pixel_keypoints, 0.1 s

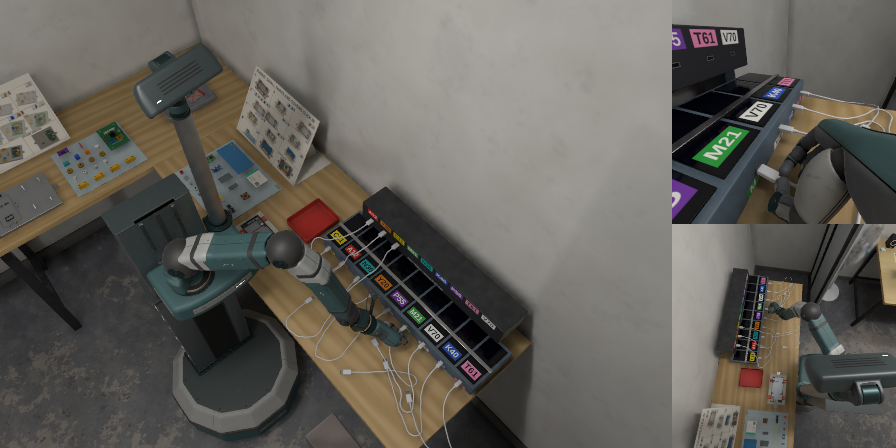R 210 356 1794, 47 10 87, 62 66 -42, 0, tips 17 37 106, 19 55 109, 7 45 63. Base. Camera 1703, -3 -57 -82

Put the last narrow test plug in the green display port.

R550662499563656499567663499t503518489i505481486m500500500 B500500500
